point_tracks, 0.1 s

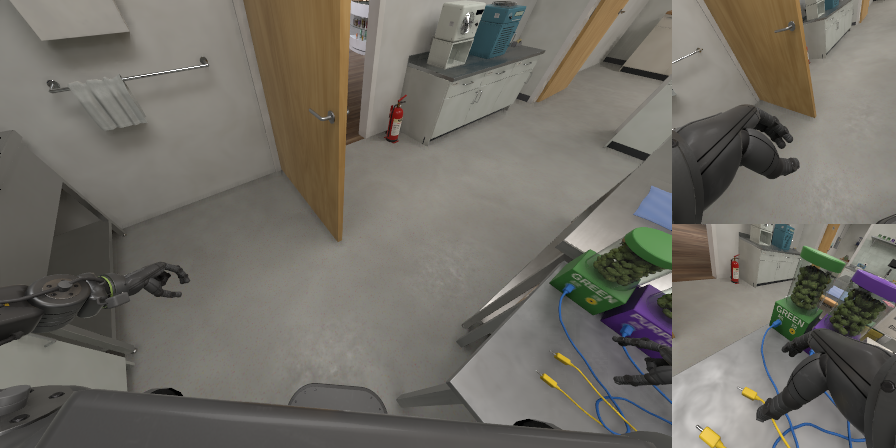R 597 284 467, -29 41 87, 65 -58 49, 80, tips 13 -6 104, 20 85 106, 5 87 105, -9 34 55, -18 33 50. L -380 153 547, 38 59 72, 2 77 -64, 21, tips 12 -22 105, 20 -56 106, 5 -56 105, -8 -34 56, -18 -33 50. Base. Head 4 50. Camera 657, 0 -64 -77
0: (724.1, 368.0, 0.363)
1: (620.6, 381.5, 0.443)
2: (621.6, 339.3, 0.492)
3: (0.013, -0.006, 0.104)
4: (0.020, 0.085, 0.106)
5: (0.005, 0.087, 0.105)
6: (-0.009, 0.034, 0.055)
7: (-0.018, 0.033, 0.050)
10: (128.1, 263.0, 0.461)
11: (175.4, 293.8, 0.533)
12: (182.6, 277.9, 0.560)
13: (0.012, -0.022, 0.105)
14: (0.020, -0.056, 0.106)
15: (0.005, -0.056, 0.105)
16: (-0.008, -0.034, 0.056)
17: (-0.018, -0.033, 0.050)
base: (0.000, 0.000, 0.000)
head: (0.068, 0.873)

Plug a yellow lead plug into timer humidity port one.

0: (723.9, 367.8, 0.363)
1: (620.6, 376.1, 0.449)
2: (621.4, 343.6, 0.486)
3: (0.013, 0.006, 0.104)
4: (0.020, 0.076, 0.105)
5: (0.005, 0.075, 0.105)
7: (-0.018, 0.033, 0.049)
14: (0.019, -0.056, 0.106)
16: (-0.008, -0.034, 0.055)
17: (-0.017, -0.033, 0.049)
base: (0.000, 0.000, 0.001)
